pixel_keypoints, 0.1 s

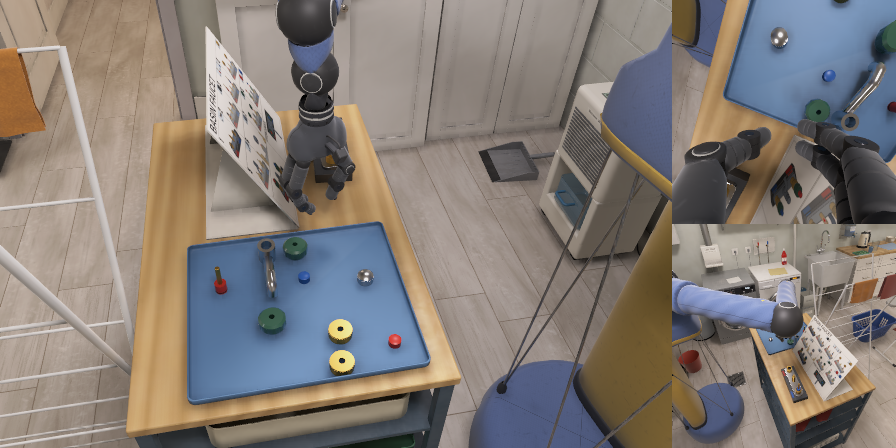R -33 -55 1110, 0 72 69, -87 34 -36, 32, tips 0 -28 177, 15 27 178, -15 27 178. Camera 837, 0 -73 -69

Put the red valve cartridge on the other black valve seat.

R468404468482474470460487471t500500500i500500500m500500500
